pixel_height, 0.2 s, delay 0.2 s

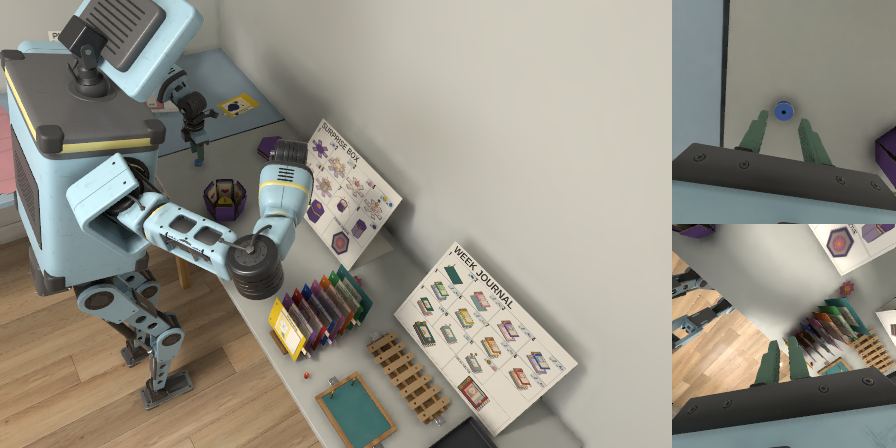R -6 954 862, 0 100 0, 100 0 8, 13. L -342 1215 1368, 0 100 0, 59 0 -81, 43. Base. Camera 1267, 10 74 66, 99 -13 0

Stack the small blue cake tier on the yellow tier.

R285217313500500500500 L198160015500500500500 B500500500
